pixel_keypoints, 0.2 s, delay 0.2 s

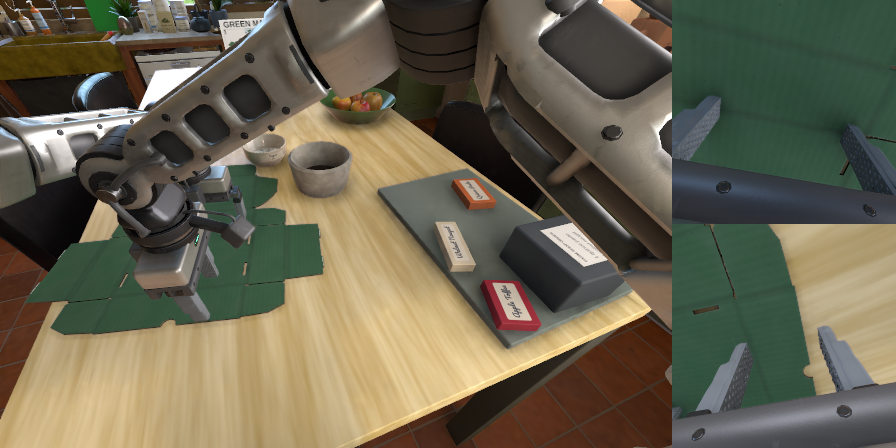R -189 96 408, 0 71 70, 12 70 -71, 60. L -248 3 571, 0 74 67, 99 -8 9, 110. Base. Head -15 42. Camera 398, 0 -74 -67

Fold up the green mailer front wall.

R333526549371572537360643542 L360435520412505517343512515 B500500500
